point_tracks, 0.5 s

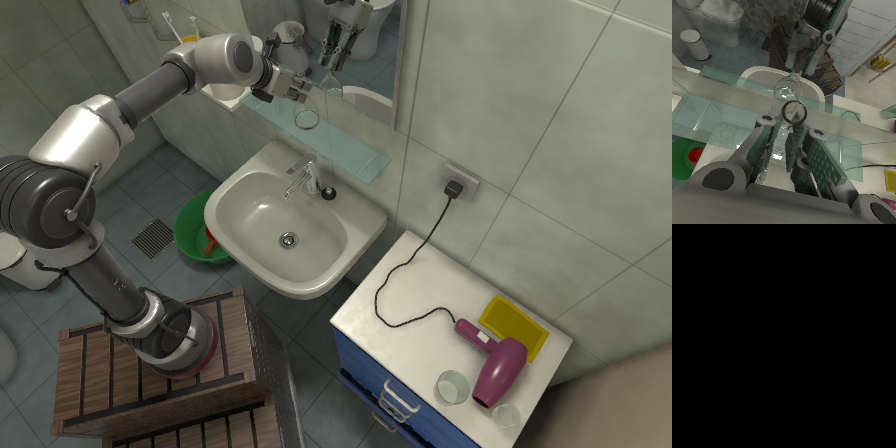R -87 -315 970, 45 -7 89, 77 54 -35, 16. Camera 1112, -5 -49 -87
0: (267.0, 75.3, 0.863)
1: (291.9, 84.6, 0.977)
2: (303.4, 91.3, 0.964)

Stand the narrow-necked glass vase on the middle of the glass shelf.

0: (269.5, 82.0, 0.883)
1: (296.2, 91.8, 0.994)
2: (302.4, 95.5, 0.987)
